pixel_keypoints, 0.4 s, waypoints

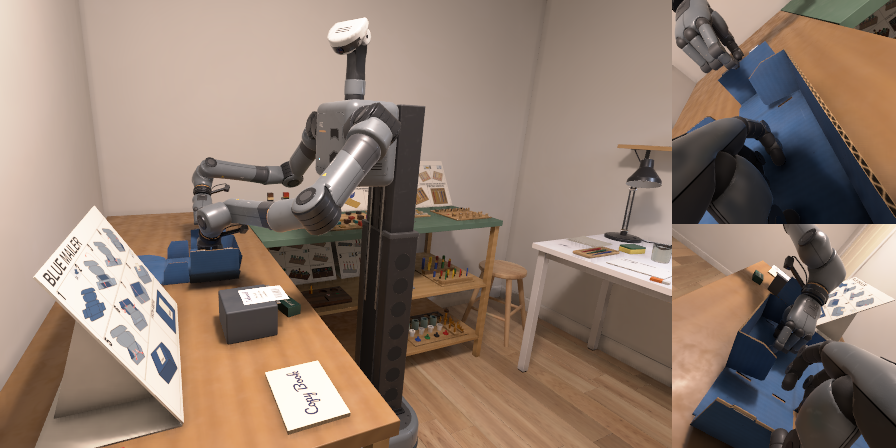R -467 23 1355, 0 100 10, 26 9 -96, 24, tips 18 20 106, 27 77 109, 6 44 75, -13 40 66. L -386 143 1182, -5 97 25, 48 24 -84, 28, tips 17 -16 108, 27 -78 109, 6 -44 75, -13 -40 66. Base. Camera 452, 4 -97 -25

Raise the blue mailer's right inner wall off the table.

R369461501372510504370512496t499494503i500499500m500500500r500500500 L377520504381579499376570506t501504503i501490504m500500500r500500499 B500500500
